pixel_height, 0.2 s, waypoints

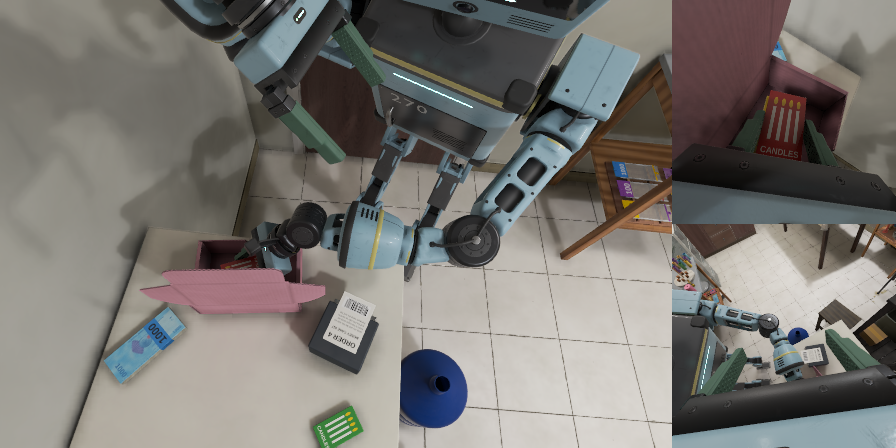R 26 319 294, 64 71 -28, -39 -1 -92, 110. L -188 825 293, -70 68 -20, -29 -1 96, 53. Base. Camera 921, 2 90 44, 100 -2 0

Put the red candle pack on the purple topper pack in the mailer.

R352110603500500499500 L243275057500501500499 B500500500
